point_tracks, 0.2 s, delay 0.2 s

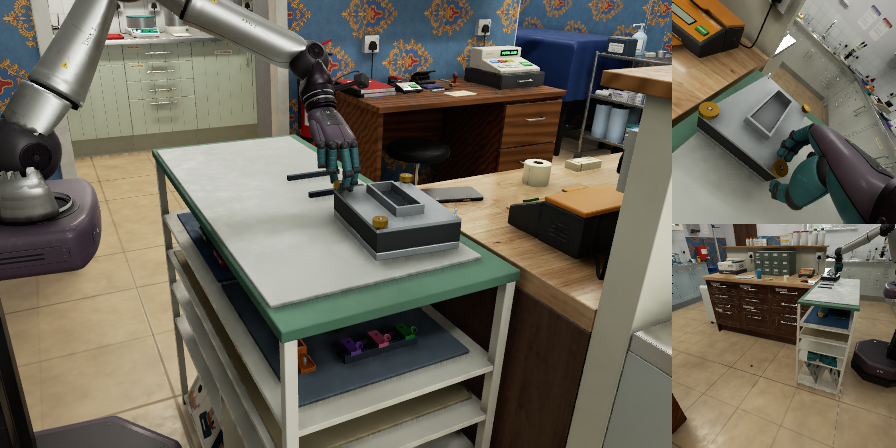R 8 -81 1080, -1 92 39, 43 36 -83, 34, tips 15 22 124, 24 71 125, 6 71 125, -10 40 66, -21 39 60. Base. Camera 1294, 2 -92 -40
0: (340.3, 117.1, 1.032)
1: (333.0, 175.8, 1.102)
2: (345.5, 184.4, 1.057)
3: (0.015, 0.022, 0.124)
4: (0.024, 0.071, 0.125)
5: (0.006, 0.071, 0.125)
6: (-0.010, 0.040, 0.066)
7: (-0.021, 0.039, 0.060)
base: (0.000, 0.000, 0.000)

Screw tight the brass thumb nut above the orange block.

0: (340.6, 117.0, 1.031)
1: (335.9, 177.6, 1.092)
2: (343.2, 182.6, 1.066)
3: (0.015, 0.033, 0.125)
4: (0.024, 0.059, 0.125)
5: (0.006, 0.059, 0.125)
